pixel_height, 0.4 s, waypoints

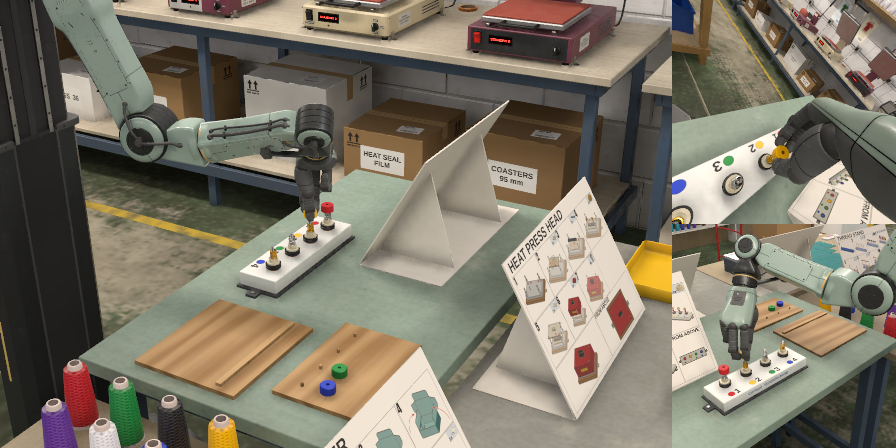R -71 875 1888, 0 100 0, -1 0 100, 19, tips 19 37 148, 31 75 150, 8 76 150, -14 51 67. Base. Camera 988, -1 43 90, 100 2 0

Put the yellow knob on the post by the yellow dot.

R309209110500500500485t500510497i499495498m500495498r500500500 B500500500
